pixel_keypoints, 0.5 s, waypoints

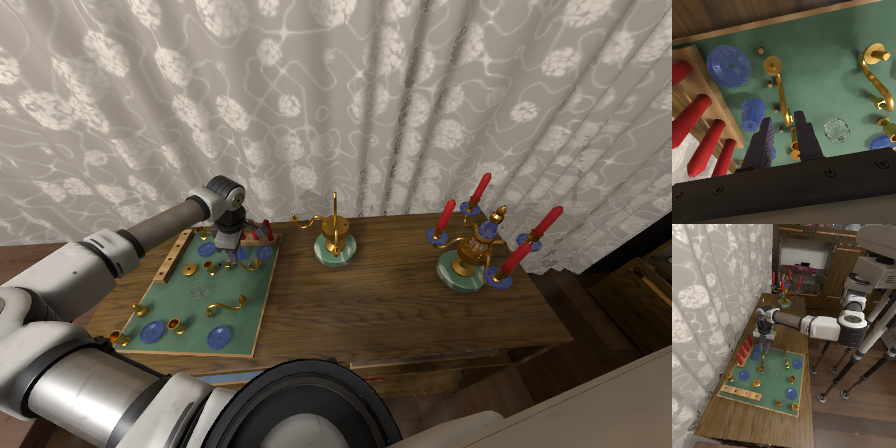R -289 84 701, -20 68 71, 1 73 -69, 25. Base. Camera 1445, 0 -69 -73

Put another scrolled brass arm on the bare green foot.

R395506516400538513396557514 B500500500
